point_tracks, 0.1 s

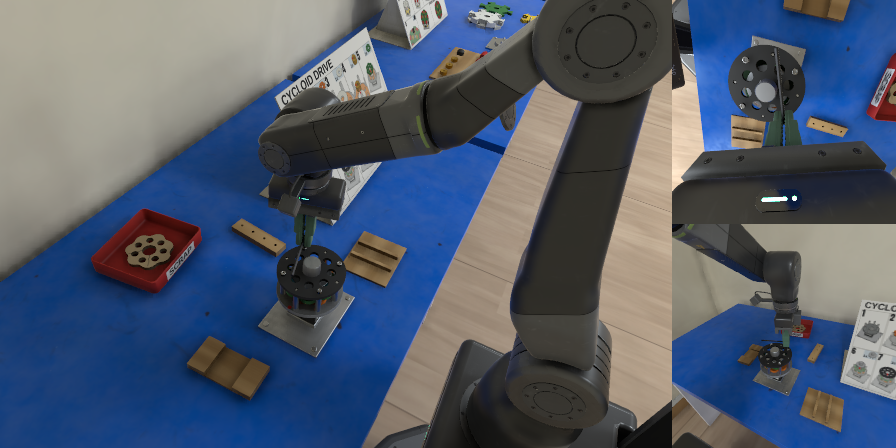R -53 22 806, -9 72 69, -98 -19 7, 3. Base. Camera 736, 9 -72 -69
0: (307.0, 180.6, 0.723)
1: (310.3, 237.7, 0.805)
2: (296.6, 235.1, 0.807)
base: (0.000, 0.000, 0.000)

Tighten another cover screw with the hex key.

0: (308.3, 181.1, 0.723)
1: (310.7, 237.4, 0.807)
2: (298.6, 236.4, 0.806)
